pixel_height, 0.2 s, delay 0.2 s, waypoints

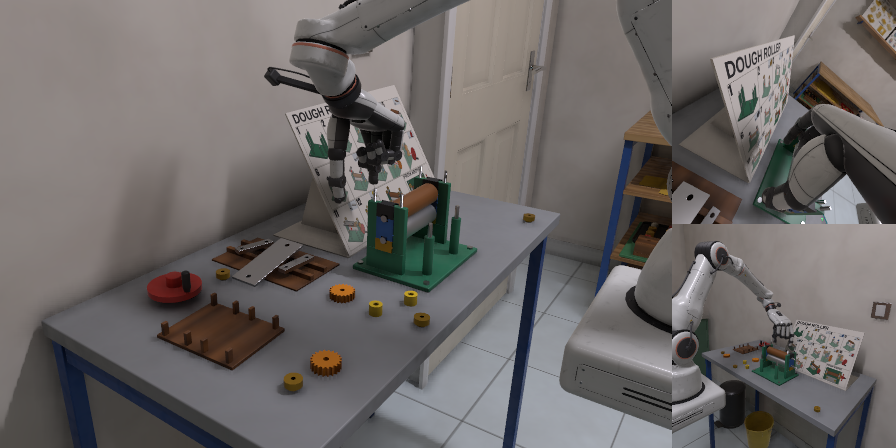R 43 345 1049, 2 100 2, 58 -2 81, 62, tips 21 9 177, 21 122 178, 8 62 106, -14 57 94, -30 55 85. Base. Camera 496, 0 38 93, 100 -1 0

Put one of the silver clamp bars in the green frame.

R318216104500499502496t500503500i500497500m500500500r500500500l500500500 B500500500
